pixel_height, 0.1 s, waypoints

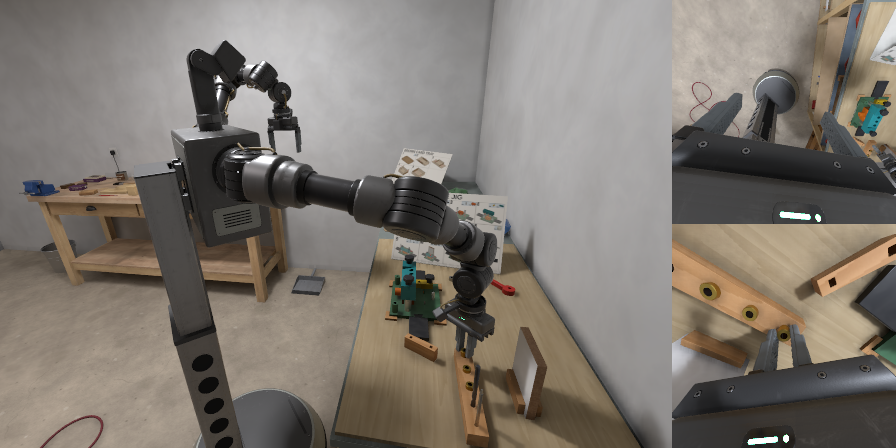R 295 626 661, 0 100 -1, -53 0 85, 18. L -210 202 1327, 0 100 0, 90 0 -44, 110. Base. Camera 691, -2 37 93, 100 5 0

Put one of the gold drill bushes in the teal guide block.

R464342085500500500482 L285148488500501500500 B500500500
